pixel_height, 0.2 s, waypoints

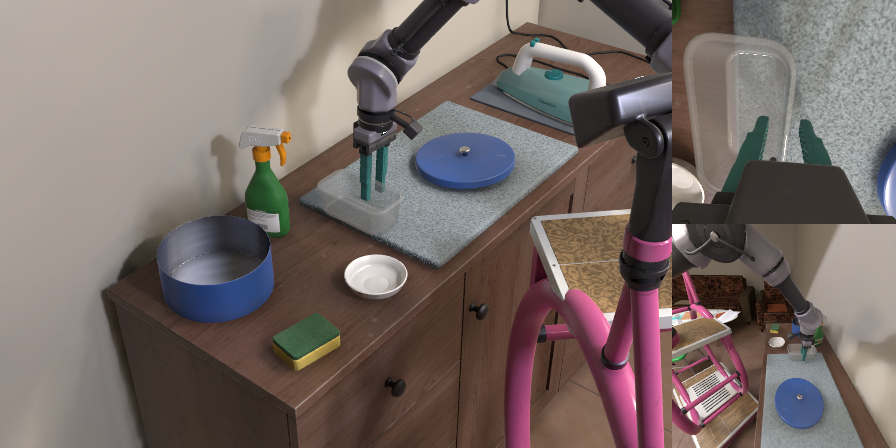R 29 1020 1507, -5 100 -7, 65 9 75, 32. Camera 1079, -2 59 81, 100 4 0

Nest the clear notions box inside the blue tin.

R372189058500500500468
